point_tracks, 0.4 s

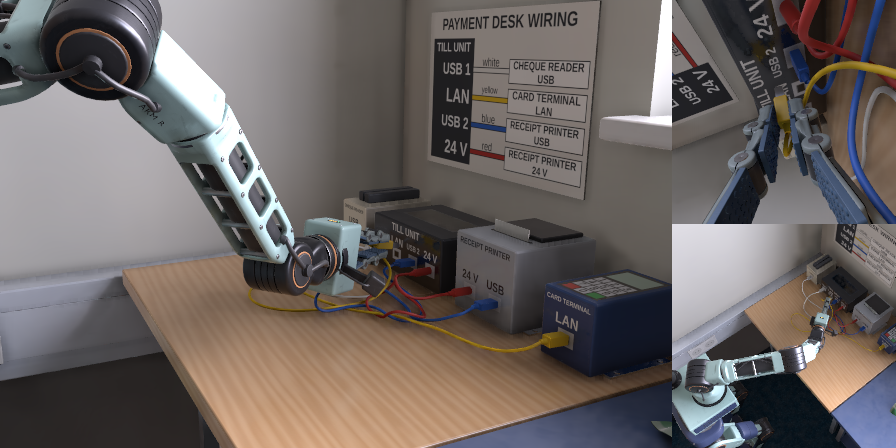R 63 34 1119, 47 -6 88, -13 98 14, 12. Camera 372, 0 -97 -24
0: (339.4, 252.3, 1.014)
1: (376.8, 234.7, 1.117)
2: (373.9, 254.7, 1.122)

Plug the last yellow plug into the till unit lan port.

0: (337.4, 260.3, 1.047)
1: (373.6, 246.3, 1.151)
2: (371.9, 258.7, 1.153)
